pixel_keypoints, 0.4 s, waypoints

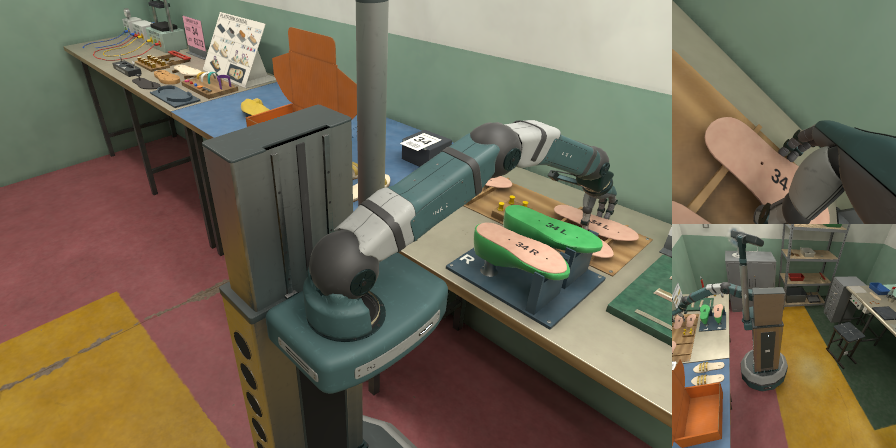R 664 -9 1282, 9 85 53, 80 -38 47, 68, tips 15 6 124, 24 87 125, 7 91 125. Base. Camera 748, -4 -83 -55

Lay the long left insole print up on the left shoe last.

R765421488749492492765477487t500507500i499497500m500497500 B500500500
